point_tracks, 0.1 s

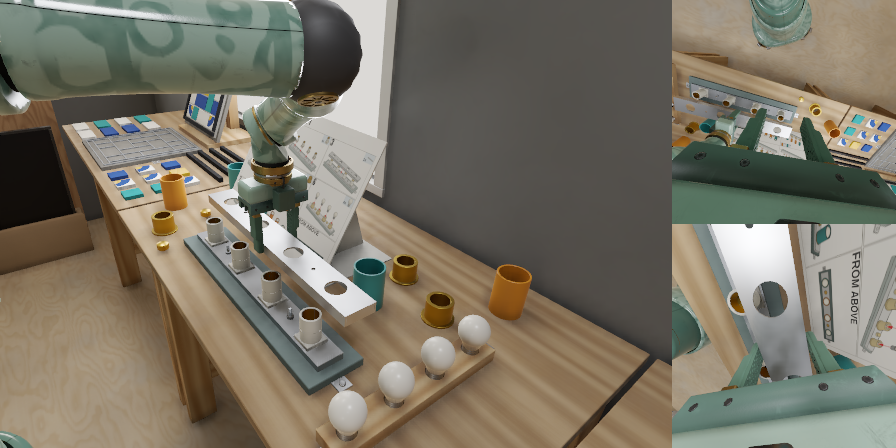R -109 29 774, -3 88 48, 80 -27 54, 58. L -357 -229 626, -2 88 48, -65 -37 66, 48. Base. Camera 1298, 2 -88 -48
0: (272.0, 177.0, 0.717)
1: (255.4, 245.1, 0.753)
2: (293.2, 232.8, 0.795)
10: (67.4, -29.0, 0.569)
11: (84.1, 63.2, 0.649)
12: (97.0, 69.3, 0.604)
base: (0.000, 0.000, 0.000)

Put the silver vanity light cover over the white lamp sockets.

0: (261.1, 179.8, 0.710)
1: (243.8, 247.9, 0.743)
2: (277.9, 238.8, 0.782)
10: (67.1, -29.1, 0.569)
11: (83.9, 63.2, 0.649)
12: (96.7, 69.3, 0.604)
